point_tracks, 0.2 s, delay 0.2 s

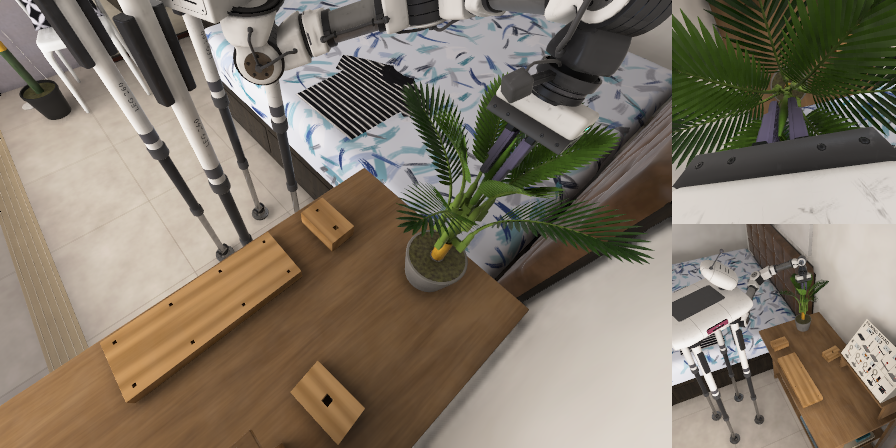R 242 -83 468, -21 64 74, -61 -68 41, 13. Base. Camera 754, 2 -52 -85
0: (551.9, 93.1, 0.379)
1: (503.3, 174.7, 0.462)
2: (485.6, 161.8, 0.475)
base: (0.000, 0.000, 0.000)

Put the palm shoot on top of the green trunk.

0: (546.9, 100.2, 0.388)
1: (496.7, 176.5, 0.473)
2: (486.1, 168.6, 0.481)
